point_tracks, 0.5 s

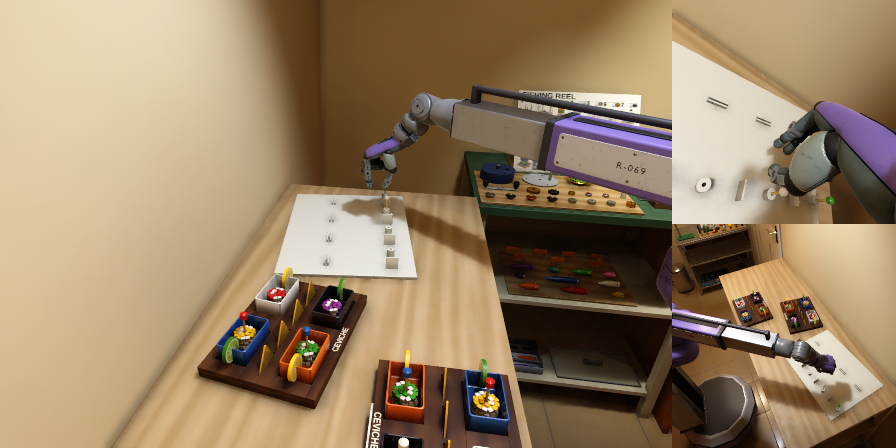R 107 -104 1248, 0 89 46, -93 -17 33, 21, tips 14 30 122, 24 65 123, 6 65 123, -8 31 78, -18 32 70. Base. Camera 599, 1 -89 -46
0: (378.0, 138.0, 1.193)
1: (383.5, 183.9, 1.241)
2: (368.6, 181.7, 1.255)
3: (0.014, 0.030, 0.122)
4: (0.024, 0.065, 0.123)
5: (0.006, 0.065, 0.123)
6: (-0.008, 0.031, 0.078)
7: (-0.018, 0.032, 0.070)
base: (0.000, 0.000, 0.000)

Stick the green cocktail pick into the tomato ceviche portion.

0: (386.0, 127.4, 1.305)
1: (390.8, 169.9, 1.353)
2: (377.1, 168.0, 1.367)
3: (0.015, 0.030, 0.122)
5: (0.006, 0.065, 0.124)
